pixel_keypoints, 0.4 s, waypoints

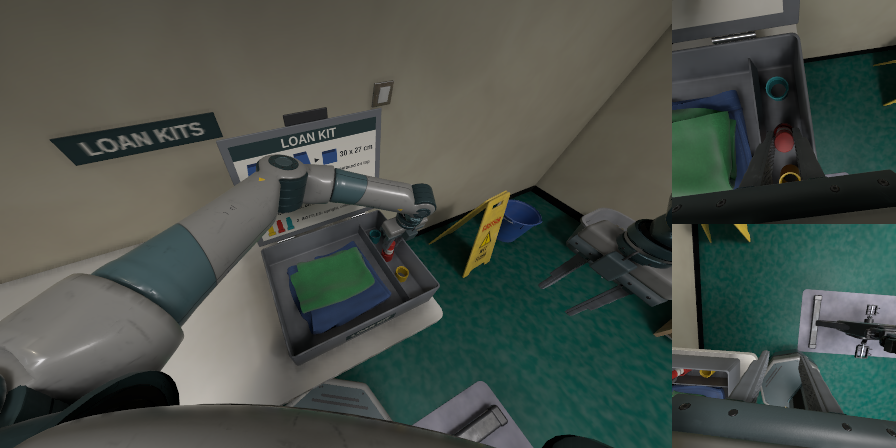R 470 150 468, 0 66 75, 34 71 -62, 50. L 189 73 785, -8 51 86, 91 -32 27, 29. Base. Head 7 49. Camera 720, 0 -66 -75

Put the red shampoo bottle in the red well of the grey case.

R775561500 L564505501560525503545534498 B500500500 E500500
